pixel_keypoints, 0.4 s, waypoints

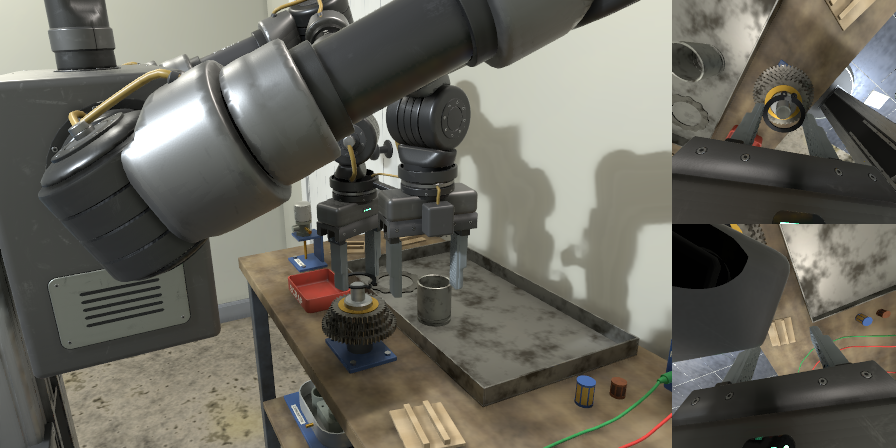R 115 74 681, 5 95 32, 98 -11 18, 70. L 32 76 806, 4 95 32, -72 25 -64, 56. Base. Camera 465, -5 -95 -32

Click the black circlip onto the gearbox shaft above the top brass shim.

R590449501555592500622578500 L519489514505612517536590511 B500500500
